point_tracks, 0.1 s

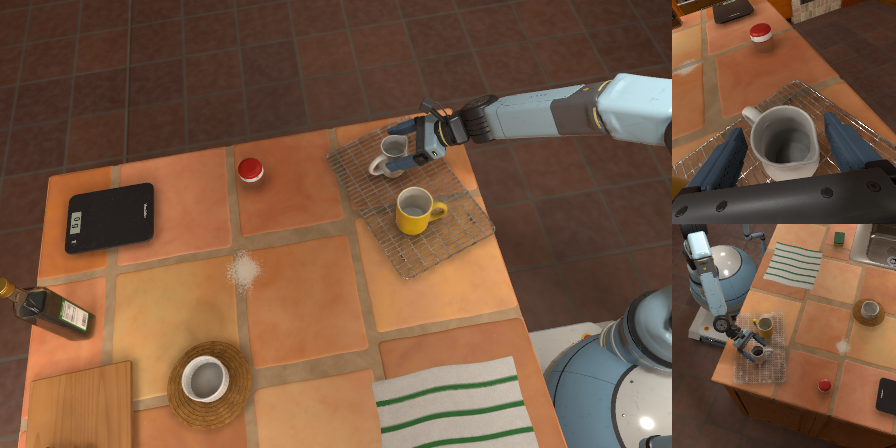R 137 -178 1181, -80 20 57, 9 -89 44, 87. Camera 1090, -6 -44 -89
0: (438.8, 133.0, 1.113)
1: (391.6, 167.1, 1.158)
2: (393.5, 129.8, 1.204)

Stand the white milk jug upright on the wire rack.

0: (443.0, 130.7, 1.104)
1: (395.2, 165.1, 1.149)
2: (397.0, 127.7, 1.196)
